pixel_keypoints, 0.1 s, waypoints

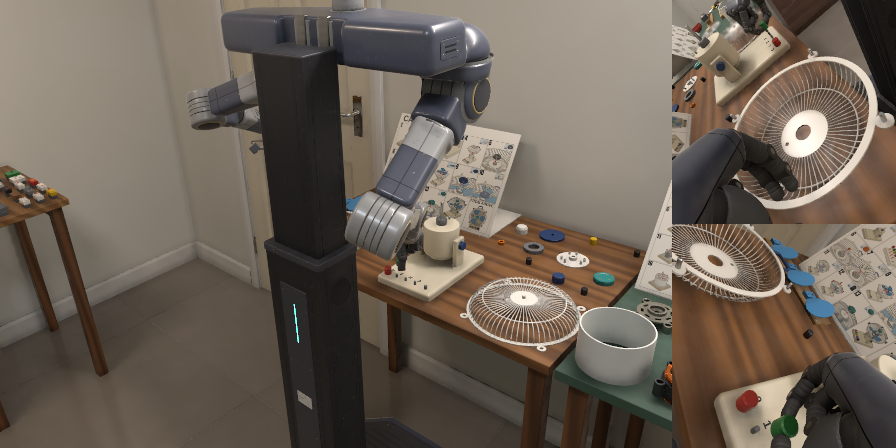R 160 101 1485, 7 87 50, 5 -50 86, 5, tips 17 32 106, 19 60 108, 6 44 63, -10 42 56, -22 42 51. L -102 -72 1805, 6 90 44, -71 -27 65, 26, tips 15 -26 125, 24 -67 125, 6 -67 125, -9 -40 66, -21 -39 60. Base. Camera 811, -6 -90 -44

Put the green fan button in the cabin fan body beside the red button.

R560500506561565508560560504t501508496i502490495m500500500r500499501l500500500 L462406500459459501472465498t500501500i500501500m500500500r500500500l500500500 B501500500
